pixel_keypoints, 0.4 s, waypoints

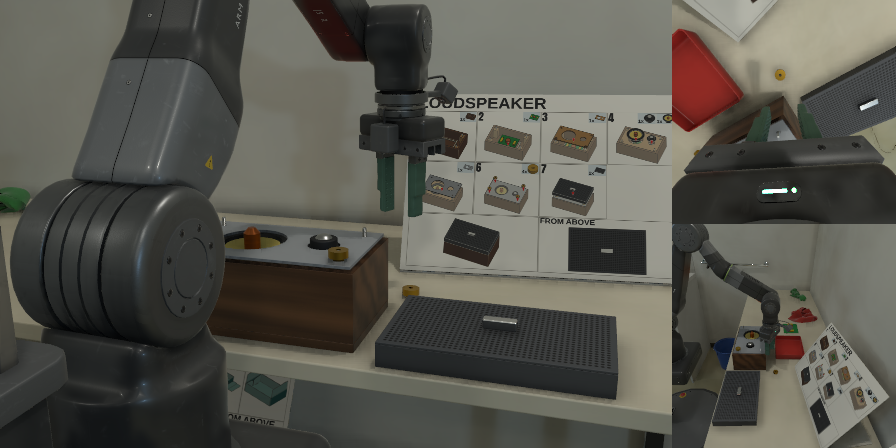R 88 -26 1013, 2 96 26, 71 17 -68, 38. Base. Camera 381, -1 -97 -26

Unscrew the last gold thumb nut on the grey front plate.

R512336384505475398520492377 B500500500
